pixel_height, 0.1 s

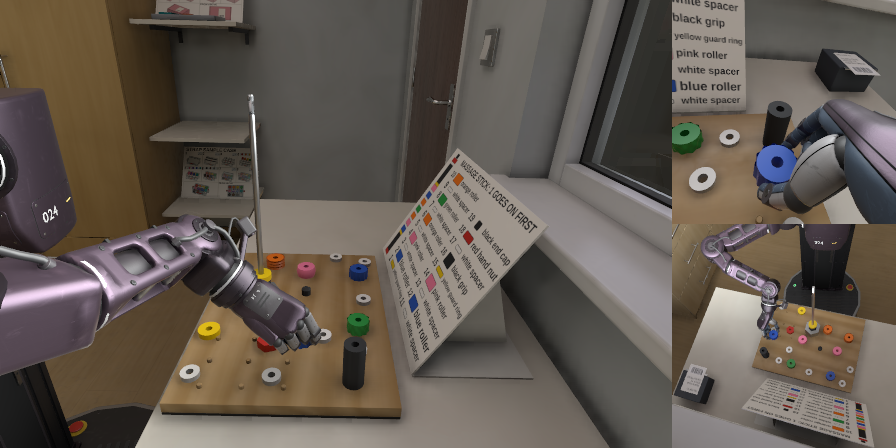R -41 378 454, 26 88 40, 83 0 -55, 21, tips 13 15 104, 12 61 105, 5 36 58, -8 34 52, -17 33 47. Base. Camera 472, 1 41 91, 100 -2 0

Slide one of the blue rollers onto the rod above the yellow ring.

R286294149501480499485t501513498i502487497m500500497r500500498l500500498
